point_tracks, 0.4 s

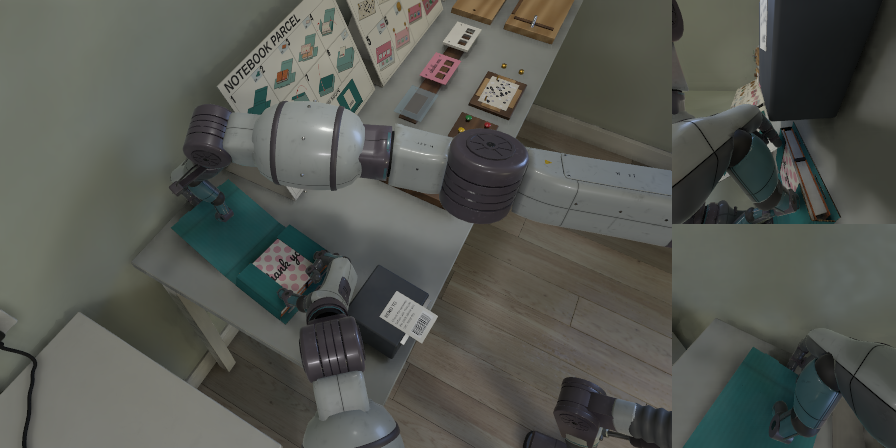R -269 -27 980, 19 66 72, -77 -36 53, 34, tips 23 20 138, 23 95 140, 9 54 93. L -60 100 882, -62 -8 78, -62 66 -42, 55, tips 17 -6 153, 20 -108 154, 9 -54 91. Base. Camera 836, 1 -55 -84
0: (185.8, 168.3, 0.893)
1: (217.5, 214.8, 0.965)
2: (201.8, 206.0, 0.994)
3: (0.023, 0.020, 0.138)
4: (0.023, 0.095, 0.140)
5: (0.009, 0.054, 0.093)
10: (343.1, 286.3, 0.788)
11: (291.0, 288.6, 0.866)
12: (316.1, 261.1, 0.898)
13: (0.017, -0.006, 0.153)
14: (0.020, -0.108, 0.154)
15: (0.009, -0.054, 0.091)
base: (0.000, 0.000, 0.000)

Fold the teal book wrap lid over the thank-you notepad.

0: (187.0, 166.1, 0.873)
1: (221.3, 213.9, 0.941)
2: (205.8, 205.9, 0.972)
5: (0.008, 0.054, 0.093)
10: (341.6, 287.4, 0.792)
11: (290.4, 289.7, 0.871)
12: (315.0, 262.6, 0.902)
13: (0.021, -0.007, 0.154)
14: (0.021, -0.108, 0.155)
